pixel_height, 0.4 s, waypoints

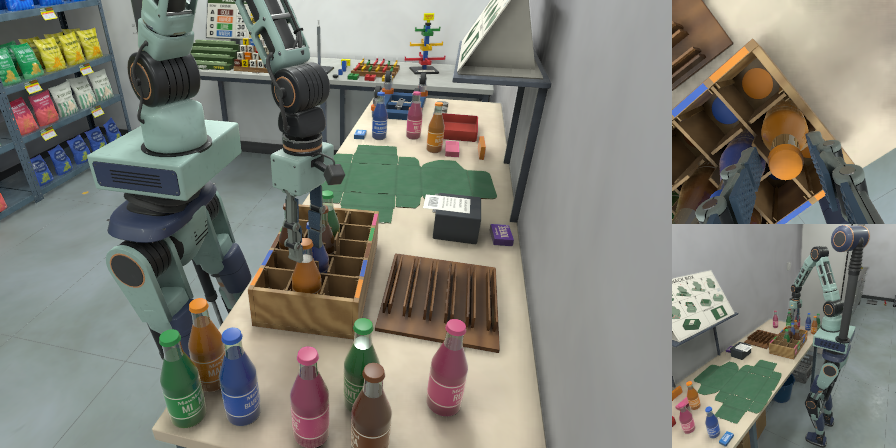R -56 471 717, -1 100 0, -57 0 -82, 45. Base. Camera 655, 0 52 86, 100 0 0

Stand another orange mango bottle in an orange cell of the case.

R303232206500500499499 B499500500
